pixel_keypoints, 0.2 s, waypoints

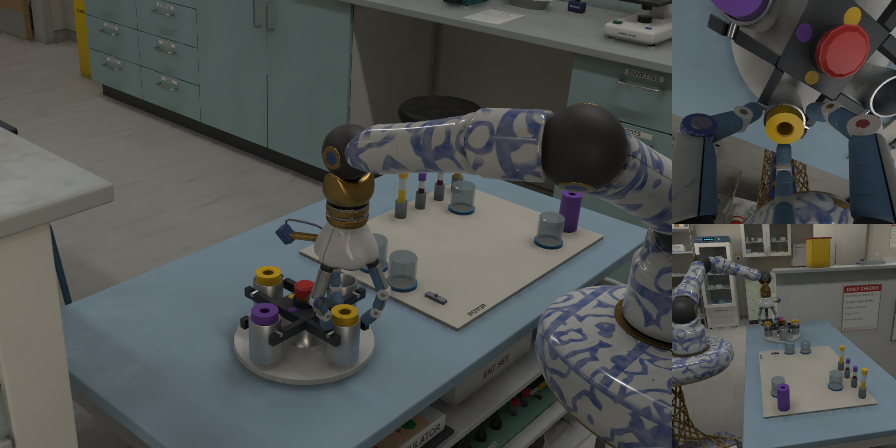R 12 128 1260, -2 90 44, 69 -30 65, 51, tips 0 -34 147, 29 17 147, -29 17 147. Base. Camera 764, 3 -90 -44

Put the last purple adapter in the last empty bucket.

R511511497490634496526606499t500500500i500500500m500500500 B500500500
